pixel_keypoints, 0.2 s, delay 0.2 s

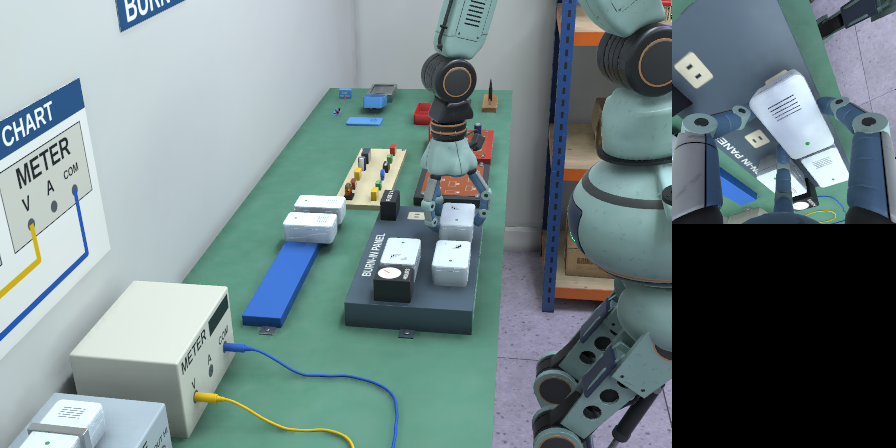R 199 -12 1456, 6 91 40, 31 37 -88, 69, tips 0 -40 146, 43 24 147, -33 18 146. Base. Camera 706, -5 -91 -42

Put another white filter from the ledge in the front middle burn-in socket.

R611401503603485498620507508t500507498i484492497m507497498
